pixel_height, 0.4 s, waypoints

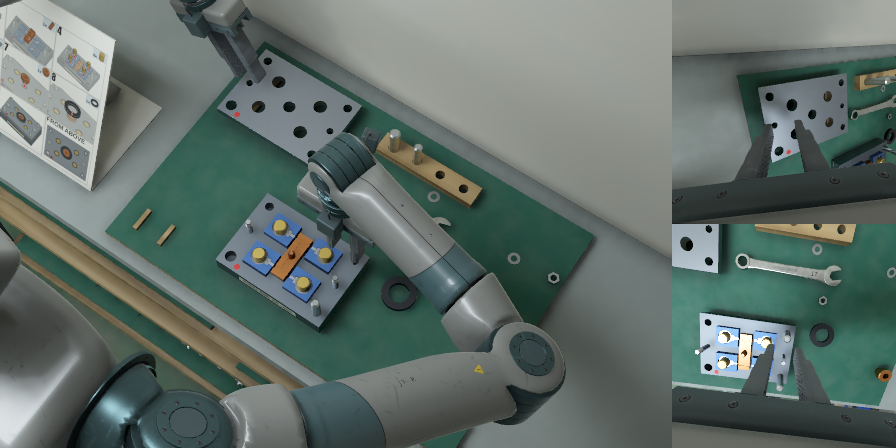R -24 1531 638, 0 100 -1, 82 -1 -57, 32. L -187 1578 975, 34 91 -24, 75 -42 -52, 35. Base. Camera 1658, -2 92 40, 100 3 0

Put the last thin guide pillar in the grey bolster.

R401159127501500500500 L247069080500500500499 B500500500
